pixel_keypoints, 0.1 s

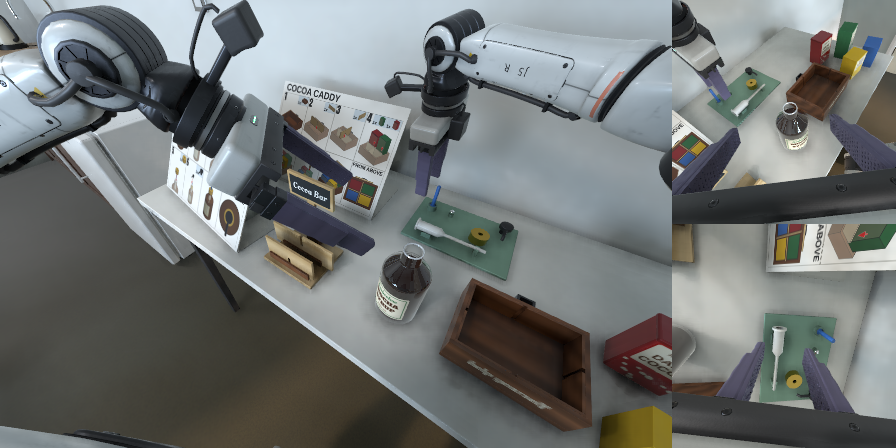R 203 -96 545, 16 60 79, 60 -69 40, 54. L 19 -25 331, 75 40 53, 13 69 -71, 128. Camera 491, 0 -71 -70

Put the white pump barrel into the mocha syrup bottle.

R591386585581467566594435565 L448440561533565558512453543
